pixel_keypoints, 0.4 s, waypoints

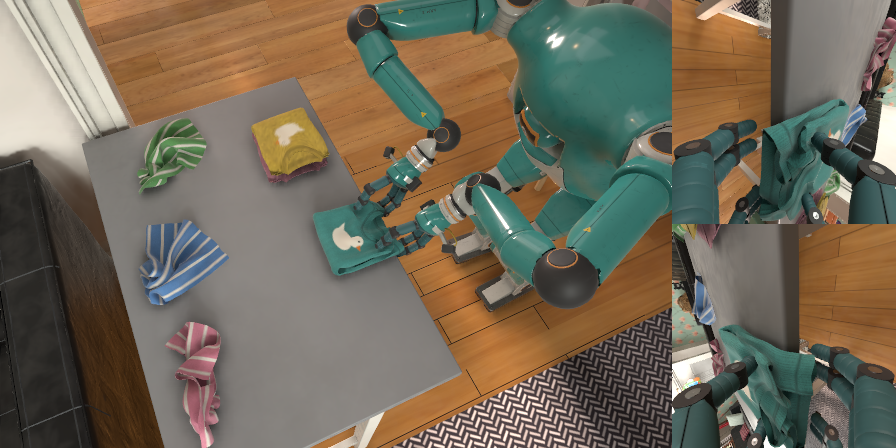R 76 -37 1220, -67 66 34, 57 16 81, 58, tips 0 -37 145, 12 37 146, -12 37 147. L 122 49 1173, -75 50 44, -58 -15 -80, 59, tips 0 39 145, 12 -38 147, -12 -38 147. Base. Camera 1740, 2 -50 -87

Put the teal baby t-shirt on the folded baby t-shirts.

R569418497526469503539476493t500508500i500492500m500492500 L599489496548527502562532492t500492500i500508500m500508500 B500500500
